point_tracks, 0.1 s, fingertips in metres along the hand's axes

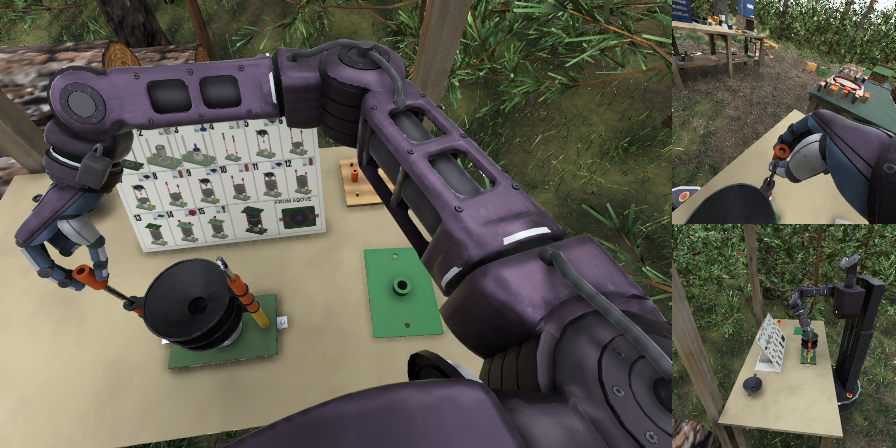R -296 61 367, 14 84 52, -93 30 -23, 10, tips 13 27 105, 20 49 105, 4 50 105, -8 36 47, -18 35 42. Base. Camera 630, 0 -55 -84
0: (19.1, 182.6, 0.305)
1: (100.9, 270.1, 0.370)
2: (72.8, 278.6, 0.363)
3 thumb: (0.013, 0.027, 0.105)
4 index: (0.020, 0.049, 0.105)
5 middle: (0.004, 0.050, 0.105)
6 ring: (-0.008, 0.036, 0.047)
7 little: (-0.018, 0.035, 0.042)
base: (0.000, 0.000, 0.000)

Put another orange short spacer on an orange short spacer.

0: (26.7, 188.2, 0.312)
1: (101.1, 274.4, 0.376)
2: (82.9, 280.0, 0.372)
3 thumb: (0.013, 0.039, 0.101)
4 index: (0.018, 0.045, 0.103)
5 middle: (0.004, 0.043, 0.102)
6 ring: (-0.008, 0.036, 0.046)
7 little: (-0.017, 0.035, 0.043)
